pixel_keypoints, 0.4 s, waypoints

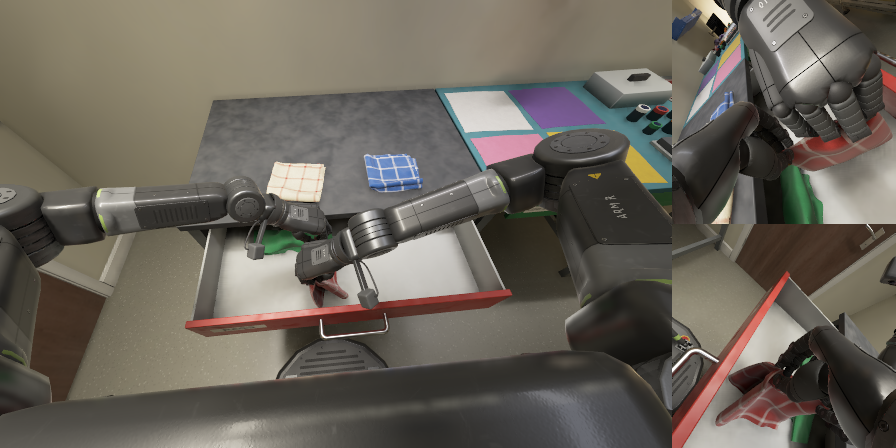R -45 127 588, -2 46 89, -100 7 -6, 1, tips 16 40 124, 21 57 125, 5 56 125, -12 51 122, -27 53 109. L -53 44 640, 9 47 88, -99 13 3, 0, tips 15 -42 122, 21 -57 125, 4 -57 124, -12 -52 122, -27 -55 110. Base. Head -5 56. Camera 1412, 0 -55 -84

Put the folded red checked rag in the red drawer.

R415586609437601588432602592t500503499i500497499m500499500r500500500l500501500 L413524602434550585439548583t501492497i500507498m500502499r500500500l500500500 B500500500 E501500
